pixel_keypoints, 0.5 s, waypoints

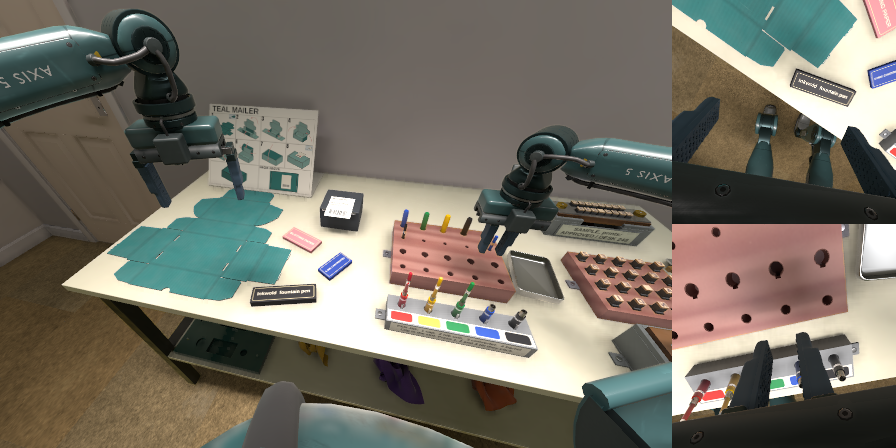R 320 48 511, -1 77 63, 98 14 -16, 23. L -226 -49 423, 0 77 64, 98 -12 14, 110. Base. Camera 512, 0 -77 -64

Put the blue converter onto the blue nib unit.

R684449701651510674670514676 L338347499 B500500500
